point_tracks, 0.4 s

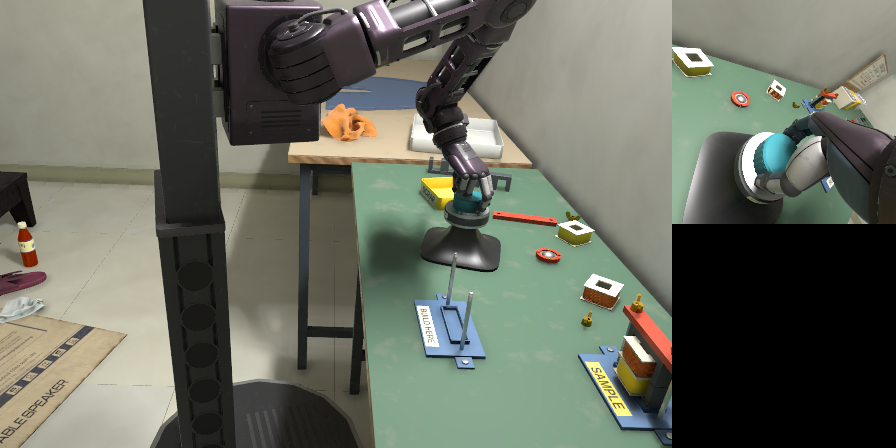R 254 -42 1081, -3 90 44, 62 36 -69, 48, tips 22 7 104, 19 69 105, 4 67 104, -8 35 47, -18 35 42. Base. Camera 1338, 4 -89 -44
0: (476.1, 141.0, 1.028)
1: (453.6, 195.2, 1.105)
2: (481.3, 207.1, 1.058)
3: (0.022, 0.007, 0.104)
4: (0.019, 0.069, 0.105)
5: (0.004, 0.067, 0.104)
6: (-0.008, 0.035, 0.047)
7: (-0.018, 0.035, 0.042)
base: (0.000, 0.000, 0.000)

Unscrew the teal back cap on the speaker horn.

0: (477.2, 141.2, 1.030)
1: (454.0, 200.8, 1.081)
2: (480.8, 201.3, 1.085)
3: (0.019, 0.055, 0.087)
4: (0.018, 0.046, 0.100)
5: (0.005, 0.045, 0.098)
6: (-0.009, 0.036, 0.047)
